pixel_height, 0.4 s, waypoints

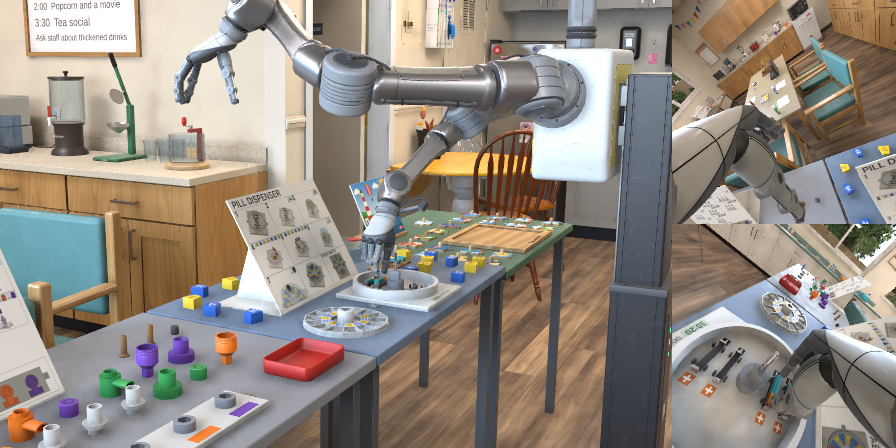R 119 542 2105, 0 100 0, -51 0 -86, 17, tips 15 27 134, 16 73 136, 7 47 80, -11 43 71. L -278 90 1870, 0 100 0, 96 0 -29, 104, tips 9 10 133, 25 -112 135, 6 -113 135, -11 -113 131. Base. Camera 600, 0 20 98, 100 0 0

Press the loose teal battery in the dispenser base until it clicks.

R380272052500500500495t500505499i500495499m500500500r500501499 L209097510500500500500 B500500500
